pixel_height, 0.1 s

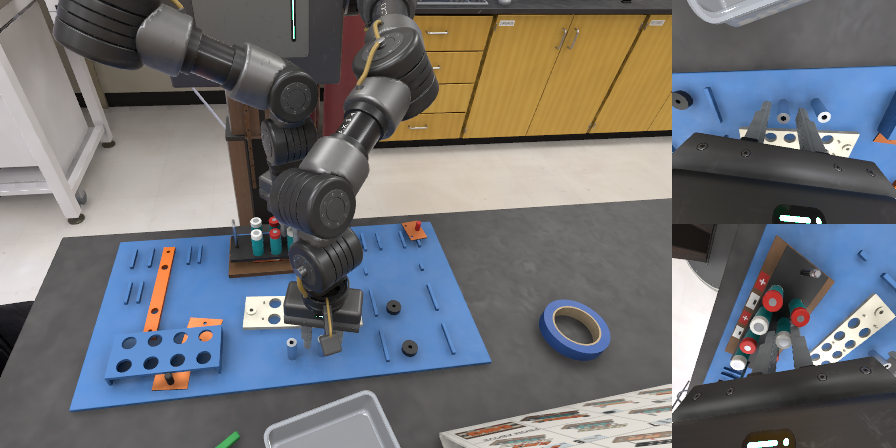R -57 574 578, 0 100 0, 80 0 -60, 20. L 6 616 371, 0 100 0, -99 0 12, 36. Base. Camera 662, 3 69 73, 100 -5 0

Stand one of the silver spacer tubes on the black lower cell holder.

R291233084500500500481 L321341044500500500500 B500500500
